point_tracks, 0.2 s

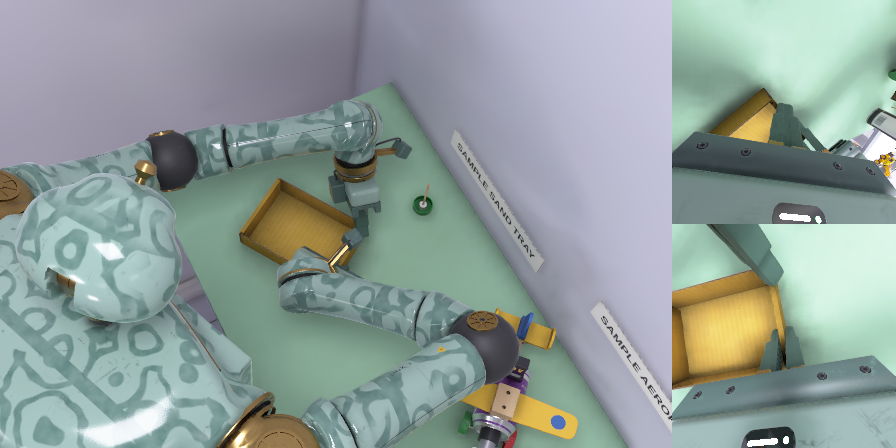R 5 77 1462, 24 -7 97, 86 47 -18, 7. L 43 9 1461, 9 77 63, 23 60 -76, 0. Base. Camera 1383, 3 -42 -90
0: (319.5, 277.3, 1.345)
1: (331.1, 264.5, 1.464)
2: (344.6, 272.1, 1.459)
10: (355.6, 171.1, 1.385)
11: (362.1, 231.8, 1.454)
12: (359.0, 224.6, 1.469)
base: (0.000, 0.000, 0.000)

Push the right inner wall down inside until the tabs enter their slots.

0: (319.7, 278.1, 1.349)
1: (330.9, 265.8, 1.468)
2: (344.3, 273.3, 1.463)
10: (354.3, 173.6, 1.396)
11: (360.5, 233.7, 1.464)
12: (357.5, 226.6, 1.479)
